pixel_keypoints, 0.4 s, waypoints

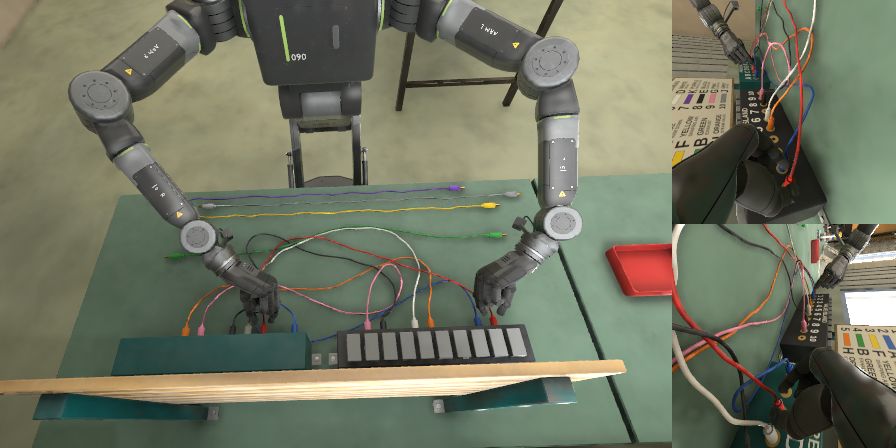R -159 205 747, 6 97 24, 100 -5 -2, 9, tips 15 29 125, 15 64 125, 6 44 74, -10 41 66, -22 39 60. L 339 186 740, 3 97 24, 100 -3 0, 9, tips 15 -29 124, 15 -64 125, 6 -43 74, -10 -40 66, -22 -39 60. Base. Camera 809, -3 -50 -87

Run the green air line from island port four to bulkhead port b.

R418542487409620490425622486t500499500i500501500m500500500r500500500l500500500 L656527489666604492650608488t500500500i500499501m500500500r500500499l500500500 B500500500
